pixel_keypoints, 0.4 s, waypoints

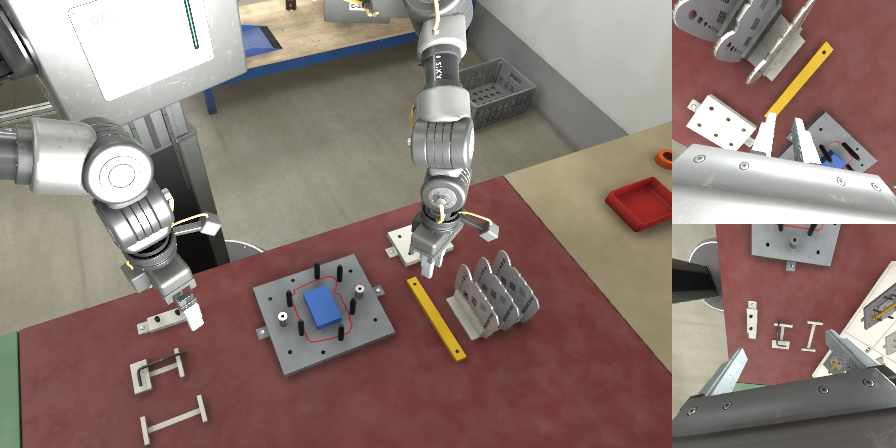R -253 112 772, -3 61 79, 68 59 -44, 110. L 182 79 942, 3 69 72, -62 57 -53, 24. Camera 911, 2 -61 -79

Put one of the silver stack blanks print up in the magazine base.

R318539498 L642500494623574496642562485
